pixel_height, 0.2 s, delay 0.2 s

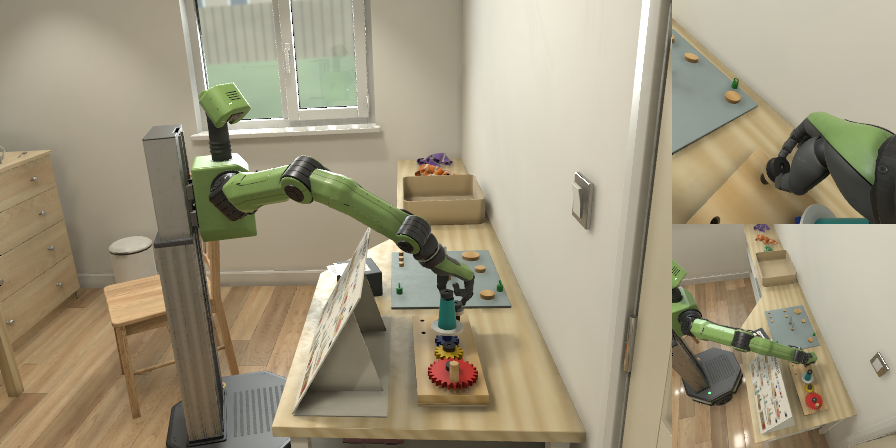R 248 644 1244, 1 100 3, 99 -1 12, 11, tips 10 30 125, 19 66 126, 6 45 69, -11 41 61. Base. Camera 737, -2 32 95, 100 6 0

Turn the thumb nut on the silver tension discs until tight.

R454301093500500500504t506496499i496505500m500500500r500500500 B500500500
